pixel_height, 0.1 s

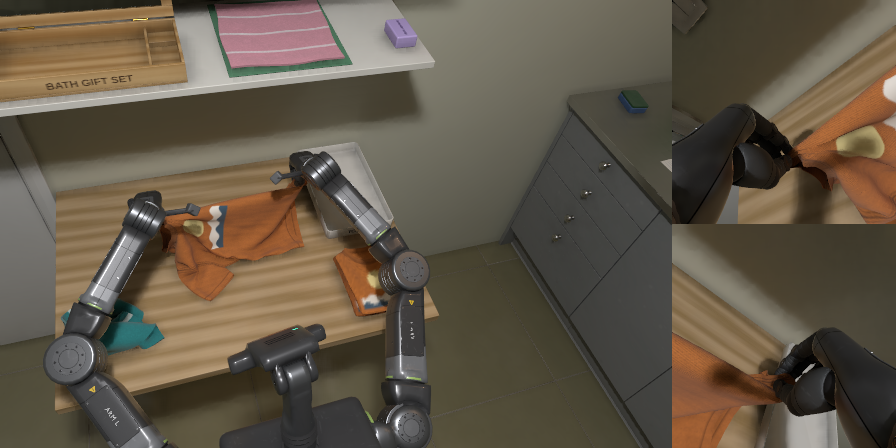R -8 1055 1004, -5 98 17, -30 -17 94, 0, tips 16 45 121, 19 60 125, 4 59 125, -12 54 122, -28 55 109. L -349 1069 854, -6 98 17, 30 18 -94, 0, tips 13 -47 121, 19 -58 126, 4 -51 123, -13 -49 122, -28 -51 109. Base. Camera 1244, 7 77 63, 100 -9 0

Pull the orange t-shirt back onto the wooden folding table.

R296181187500500500500t503521489i500483493m501491496r500500499l500500500 L157220172500500500500t506479488i500519492m500503498r500500500l500500500 B500500500
